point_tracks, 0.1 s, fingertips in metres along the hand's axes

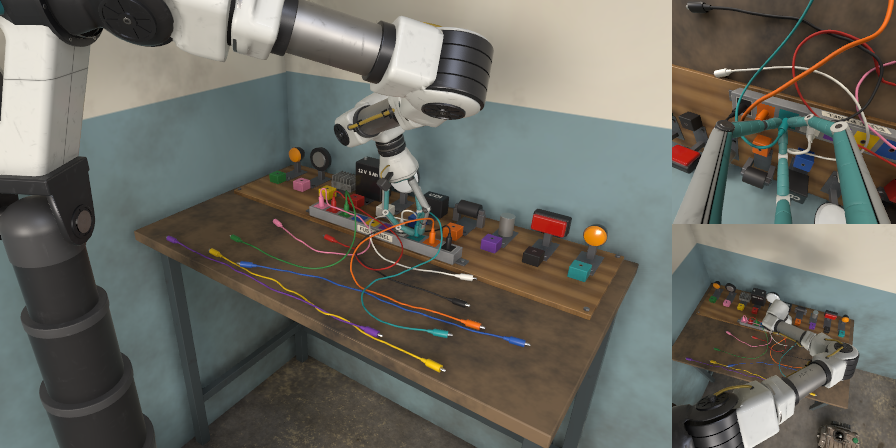R 184 12 1178, 33 81 48, -53 -27 81, 7, tips 0 -9 198, 10 7 199, -9 3 198. Base. Camera 608, -1 -89 -46
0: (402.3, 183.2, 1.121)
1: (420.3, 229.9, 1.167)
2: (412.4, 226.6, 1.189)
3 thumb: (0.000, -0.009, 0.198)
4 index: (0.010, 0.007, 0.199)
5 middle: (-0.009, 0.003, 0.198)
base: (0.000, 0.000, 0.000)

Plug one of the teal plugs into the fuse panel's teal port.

0: (401.9, 183.2, 1.121)
1: (419.1, 229.7, 1.169)
2: (412.6, 227.0, 1.187)
3 thumb: (0.000, -0.011, 0.199)
4 index: (0.009, 0.006, 0.198)
5 middle: (-0.009, 0.005, 0.198)
